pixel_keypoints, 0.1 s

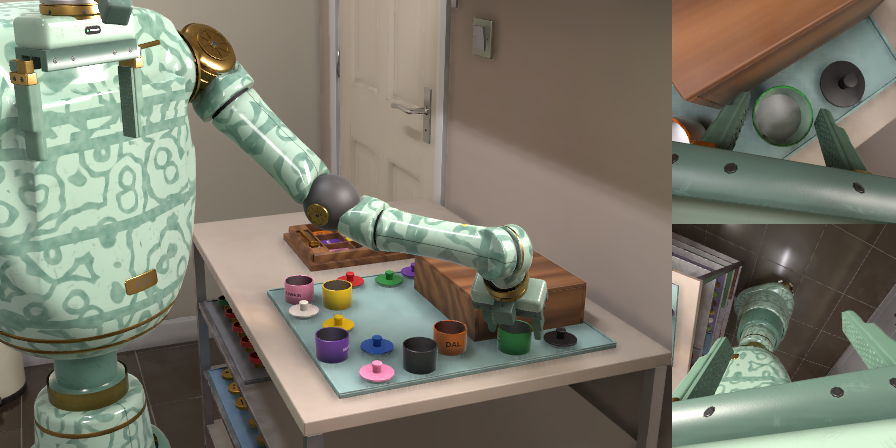R -252 -89 871, 0 95 32, -57 26 -78, 110. L 299 172 1437, 25 62 74, 90 12 -42, 66. Base. Camera 670, -1 -95 -32

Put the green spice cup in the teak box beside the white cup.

R240186500 L668592500697658503656647498
